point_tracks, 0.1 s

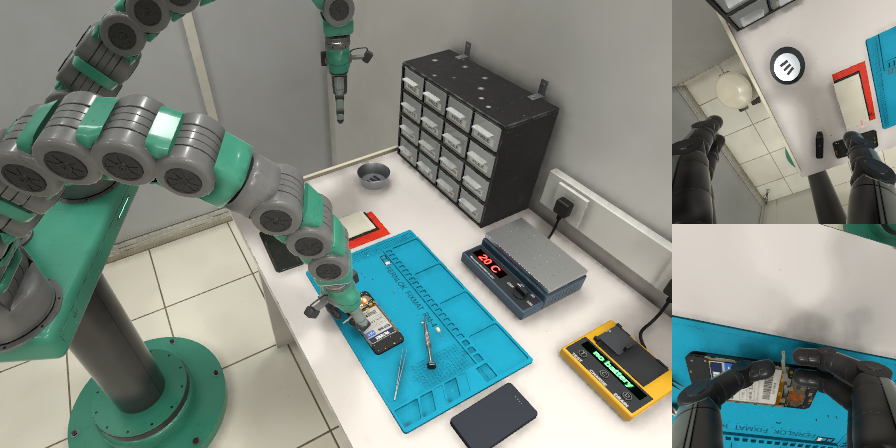R 26 204 969, 16 65 74, -67 -48 57, 16, tips 0 -17 130, 12 16 130, -12 16 130. L 11 -314 1168, 4 73 68, 0 68 -73, 126, tips 0 75 145, 12 -74 147, -12 -74 147. Camera 819, -4 -73 -68
0: (338.3, 287.5, 0.880)
1: (352.8, 323.3, 0.958)
2: (341.2, 313.2, 0.979)
3: (0.000, -0.017, 0.130)
4: (0.012, 0.016, 0.130)
5: (-0.012, 0.016, 0.130)
10: (337.3, 55.8, 1.086)
11: (339.4, 115.8, 1.114)
12: (339.0, 88.5, 1.221)
13: (0.000, 0.075, 0.145)
14: (0.012, -0.074, 0.147)
15: (-0.012, -0.074, 0.147)

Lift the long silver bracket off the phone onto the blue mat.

0: (338.1, 289.2, 0.883)
1: (352.4, 324.8, 0.961)
2: (340.8, 314.7, 0.982)
3: (0.000, -0.018, 0.129)
4: (0.012, 0.016, 0.131)
